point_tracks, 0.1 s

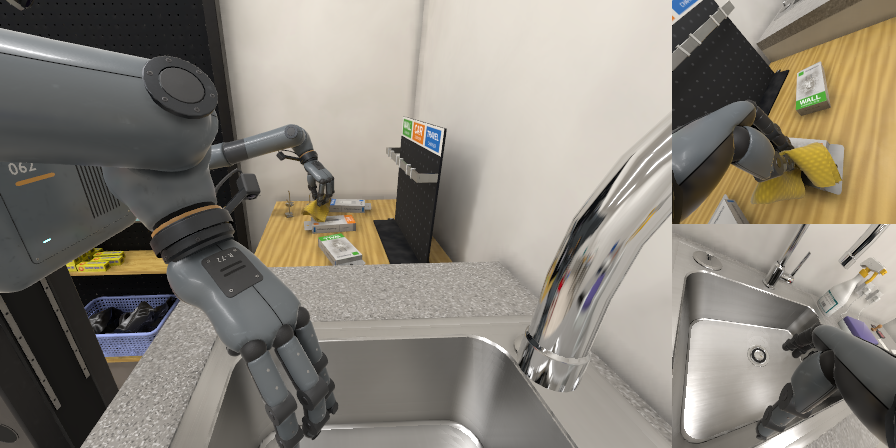R -61 144 289, 0 92 40, 79 24 -56, 96, tips 17 -13 122, 29 106 123, 6 107 125, -18 107 121. L -57 -78 1031, 1 92 40, -75 -26 61, 0, tips 14 -35 124, 24 -52 125, 6 -53 125, -13 -48 121. Base. Camera 440, 0 -92 -40
0: (258.6, 265.3, 0.241)
1: (235.0, 344.5, 0.322)
2: (317.3, 408.4, 0.257)
3: (0.017, -0.013, 0.122)
4: (0.029, 0.106, 0.123)
5: (0.006, 0.107, 0.125)
6: (-0.018, 0.107, 0.121)
10: (317.3, 165.3, 0.984)
11: (316.3, 199.5, 1.037)
12: (320.6, 200.8, 1.025)
13: (0.014, -0.035, 0.124)
14: (0.024, -0.052, 0.125)
15: (0.006, -0.053, 0.125)
16: (-0.013, -0.048, 0.121)
base: (0.000, 0.000, 0.000)

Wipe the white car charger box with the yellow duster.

0: (258.6, 265.5, 0.241)
1: (235.1, 344.7, 0.322)
2: (317.4, 408.6, 0.257)
10: (314.2, 175.8, 0.979)
11: (313.3, 209.7, 1.032)
12: (317.5, 211.0, 1.020)
13: (0.021, -0.070, 0.108)
14: (0.022, -0.031, 0.115)
15: (0.006, -0.042, 0.119)
